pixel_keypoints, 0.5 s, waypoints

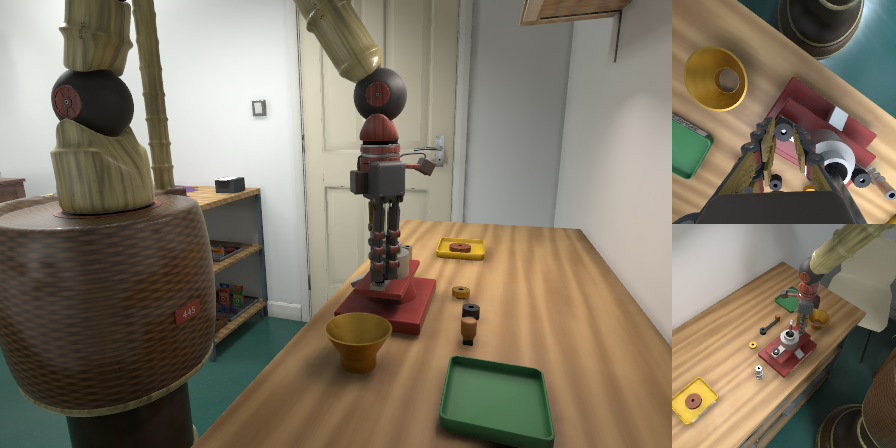R 75 71 711, 2 97 23, -27 -22 94, 24. Base. Camera 346, -3 -97 -23

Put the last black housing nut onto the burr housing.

R543459501545569493540554509 B500500500
